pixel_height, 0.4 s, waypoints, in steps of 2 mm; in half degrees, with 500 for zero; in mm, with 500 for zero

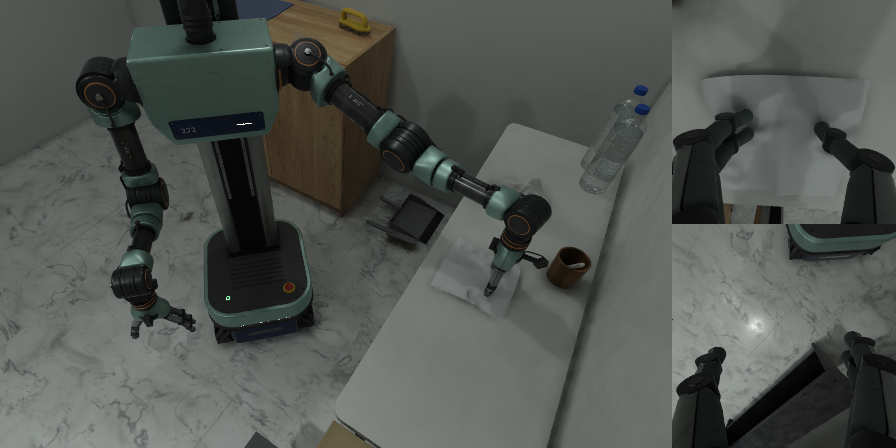R -458 1033 518, 0 100 0, 98 0 21, 126, tips 0 -75 146, 12 74 147, -12 74 147. L 401 853 568, 1 100 1, -53 1 -85, 67, tips 0 43 145, 12 -42 147, -12 -42 147. Camera 1632, 1 75 66, 100 -1 0

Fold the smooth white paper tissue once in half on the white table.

R163328300500500500500 L492280384500500500501t500501500i500500500m500500500
